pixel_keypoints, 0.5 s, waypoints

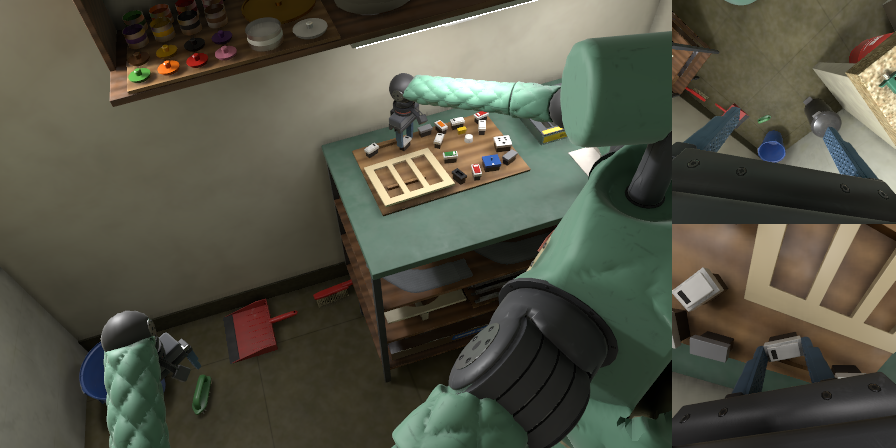R 233 -287 1789, 12 64 76, -63 65 -44, 45. L -331 327 1072, 13 64 76, -64 63 -43, 110. Base. Camera 2076, -12 -64 -76

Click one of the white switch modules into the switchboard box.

R584296473587334474579348475 L314699500 B500500500
